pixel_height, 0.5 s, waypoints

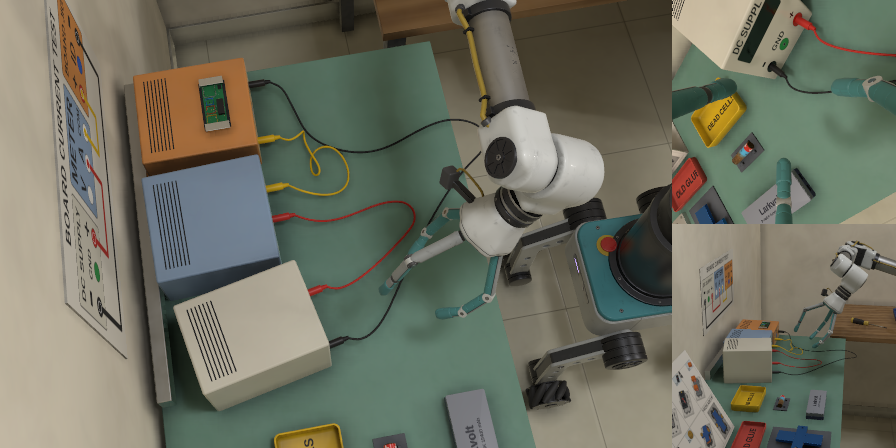R 84 1169 374, -55 81 -22, 75 59 30, 95, tips 0 -54 200, 47 27 200, -47 27 200. Camera 1351, -2 93 37, 100 2 0

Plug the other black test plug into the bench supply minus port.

R419279191500500500563t500467499i529516499m471517499
